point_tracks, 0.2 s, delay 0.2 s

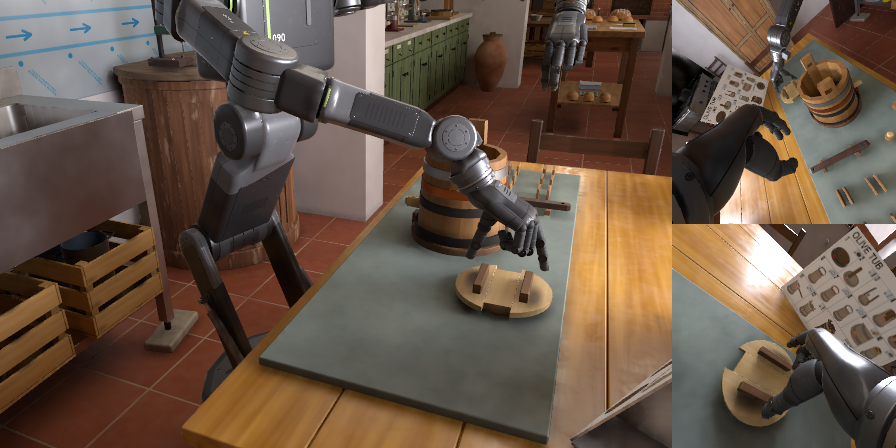R 281 56 915, 2 91 41, 92 14 -37, 71, tips 15 -12 123, 15 105 124, 6 44 74, -10 40 66, -22 39 59. L 448 -297 1162, 2 91 41, 40 -38 83, 38, tips 15 -20 124, 24 -73 126, 7 -73 125, -10 -40 66, -21 -39 60. Base. Camera 1315, -2 -91 -41
0: (514.4, 188.8, 0.866)
1: (478.2, 252.7, 0.932)
2: (535.7, 262.1, 0.898)
3: (0.015, -0.012, 0.123)
4: (0.015, 0.105, 0.124)
5: (0.006, 0.044, 0.074)
6: (-0.010, 0.040, 0.066)
7: (-0.022, 0.039, 0.059)
10: (558.6, 19.2, 1.113)
11: (551.4, 78.1, 1.186)
12: (549.1, 82.7, 1.137)
13: (0.015, -0.020, 0.124)
14: (0.024, -0.073, 0.126)
15: (0.007, -0.073, 0.125)
16: (-0.010, -0.040, 0.066)
17: (-0.021, -0.039, 0.060)
base: (0.000, 0.000, 0.000)

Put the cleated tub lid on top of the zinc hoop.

0: (513.4, 193.4, 0.870)
1: (477.7, 256.9, 0.936)
2: (535.0, 266.3, 0.901)
5: (0.006, 0.044, 0.073)
7: (-0.021, 0.040, 0.058)
10: (558.5, 19.1, 1.113)
11: (551.3, 78.0, 1.186)
12: (549.0, 82.6, 1.137)
14: (0.024, -0.074, 0.126)
15: (0.006, -0.073, 0.125)
